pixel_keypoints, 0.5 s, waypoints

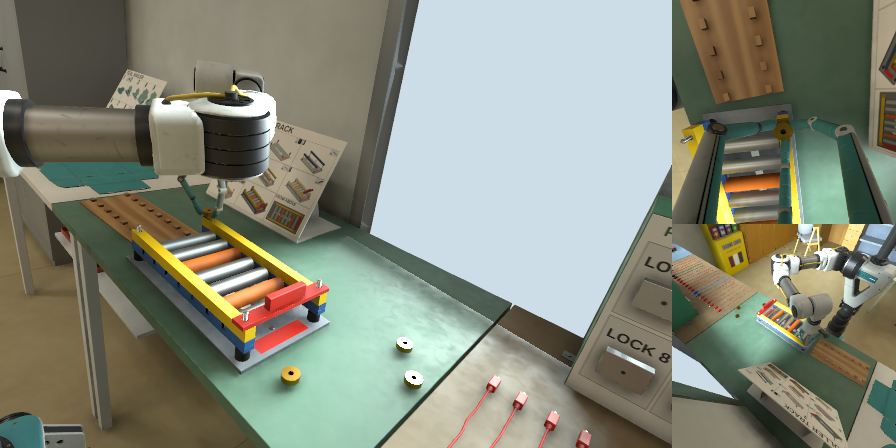R -300 -30 900, -15 91 38, 97 7 23, 22, tips 0 -19 198, 14 9 198, -14 11 198. Base. Camera 453, 16 -91 -38

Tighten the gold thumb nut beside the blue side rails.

R375406499372476518375483482t500514496i482489493m517486493 B500500500
